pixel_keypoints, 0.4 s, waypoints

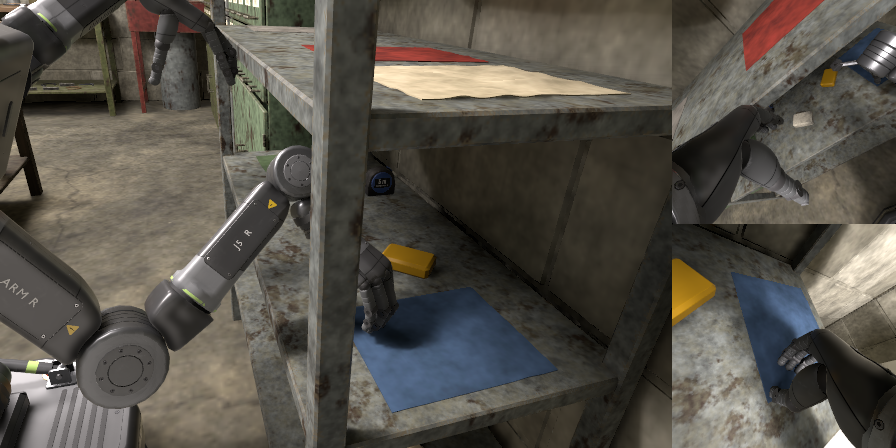R 36 127 671, -5 90 44, 90 23 -37, 32, tips 14 23 124, 21 70 126, 4 71 125, -12 71 122, -27 73 110. L -231 -238 742, -4 90 44, -95 10 -29, 96, tips 15 12 123, 21 -106 124, 4 -106 125, -13 -107 122, -28 -104 102. Camera 1023, 4 -90 -44

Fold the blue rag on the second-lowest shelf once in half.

R530524503508624501538638504t501505500i500495500m500495500r500495500l500496500 L351159501
